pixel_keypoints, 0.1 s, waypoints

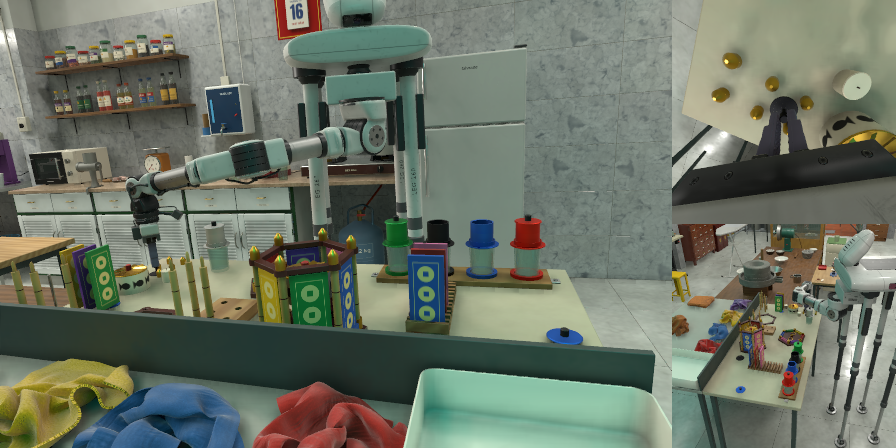R -529 111 1323, 7 97 24, 44 18 -88, 11. Base. Camera 416, -8 -97 -24

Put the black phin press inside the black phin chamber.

R313496503320554500321557506 B500500500
